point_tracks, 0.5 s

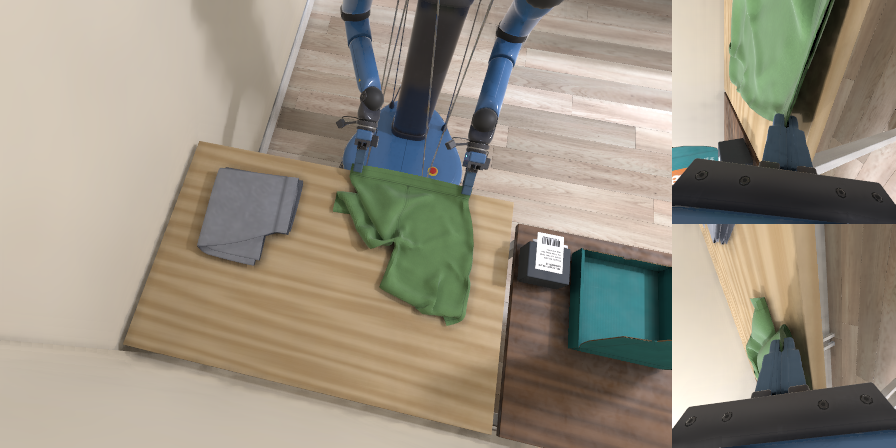R 73 -183 1386, -19 96 20, 13 -18 98, 3. L 417 -106 1352, -20 96 20, 13 -17 98, 3. Base. Camera 1280, -2 -33 -94
0: (364.5, 130.6, 1.362)
1: (357.0, 167.5, 1.375)
2: (357.5, 167.2, 1.398)
10: (474.9, 152.7, 1.329)
11: (464.5, 189.5, 1.364)
12: (465.8, 190.2, 1.341)
base: (0.000, 0.000, 0.000)

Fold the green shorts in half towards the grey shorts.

0: (362.3, 134.5, 1.304)
1: (354.4, 173.0, 1.318)
2: (354.9, 172.6, 1.338)
10: (477.8, 157.1, 1.271)
11: (466.9, 195.4, 1.306)
12: (468.3, 196.3, 1.283)
